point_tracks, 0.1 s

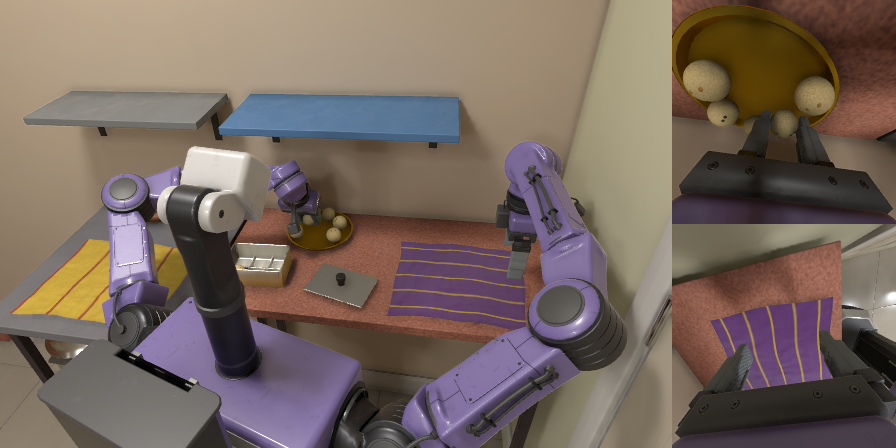R 362 66 940, 6 81 58, -23 58 -78, 94. L -71 -17 1227, 19 40 90, -96 -12 25, 37. Base. Camera 1536, -6 -81 -59
0: (522.9, 206.4, 0.870)
1: (510.6, 238.3, 0.985)
2: (514.4, 273.9, 0.896)
10: (296.5, 196.3, 1.119)
11: (298.3, 215.4, 1.234)
12: (318.4, 217.8, 1.220)
base: (0.000, 0.000, 0.000)

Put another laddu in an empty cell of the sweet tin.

0: (523.0, 206.5, 0.870)
1: (510.7, 238.4, 0.984)
2: (514.5, 273.9, 0.895)
10: (289.9, 188.8, 1.088)
11: (292.8, 209.1, 1.203)
12: (312.5, 211.4, 1.189)
